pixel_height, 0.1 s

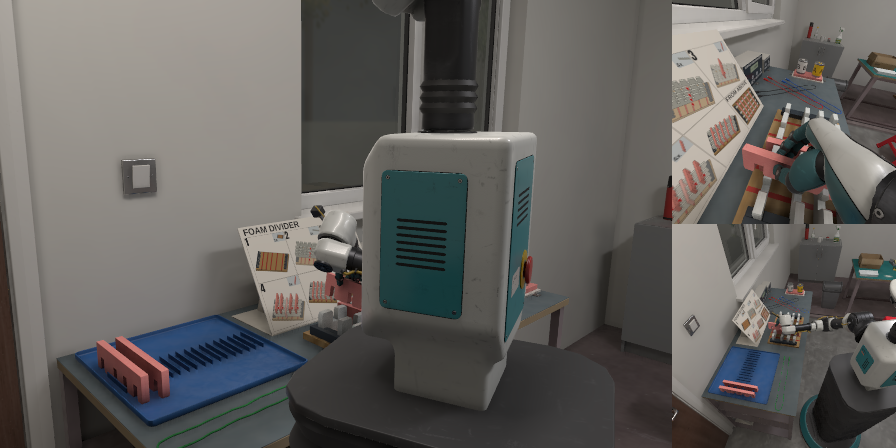R 25 411 1340, -28 88 38, 79 -1 62, 9, tips 15 36 124, 20 60 125, 4 59 125, -10 40 67, -21 39 59. Base. Camera 568, 0 19 98, 100 -1 0

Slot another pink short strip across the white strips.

R341281156502495496491t500507498i500496499m500497499r500500500l500500500 B500500500
